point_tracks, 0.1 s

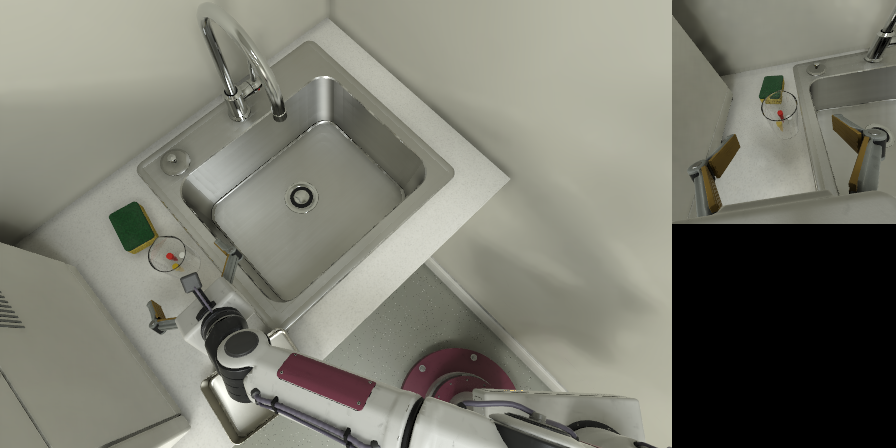R -273 91 734, -57 -34 75, 69 -69 21, 144. Camera 834, 1 -30 -95
0: (208.0, 305.2, 0.644)
1: (151.0, 305.5, 0.716)
2: (220.1, 241.7, 0.751)

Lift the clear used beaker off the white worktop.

0: (197.1, 293.3, 0.680)
1: (143.8, 294.8, 0.752)
2: (210.1, 234.3, 0.788)
